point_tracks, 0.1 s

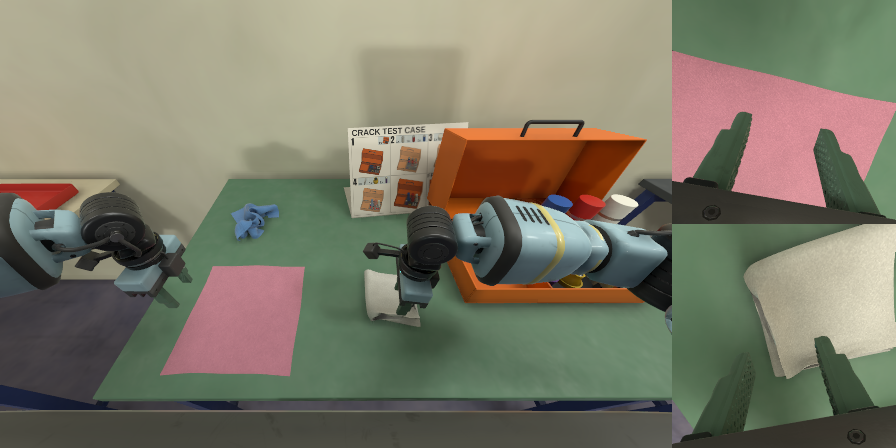R 145 165 499, -1 71 71, 12 -70 70, 47. L -344 145 490, 0 72 70, 1 -70 72, 49. Base. Head 0 44. Camera 549, 0 -72 -70
0: (414.2, 266.3, 0.414)
1: (401.3, 311.9, 0.475)
2: (398.7, 283.7, 0.523)
10: (145.9, 255.5, 0.407)
11: (185.6, 275.6, 0.515)
12: (169.4, 304.5, 0.465)
base: (0.000, 0.000, 0.000)
head: (0.001, 0.769)

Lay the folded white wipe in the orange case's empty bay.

0: (413.8, 267.2, 0.416)
1: (401.0, 312.5, 0.477)
2: (398.5, 284.4, 0.525)
10: (145.9, 255.5, 0.407)
11: (185.6, 275.6, 0.515)
12: (169.3, 304.5, 0.465)
head: (0.001, 0.770)
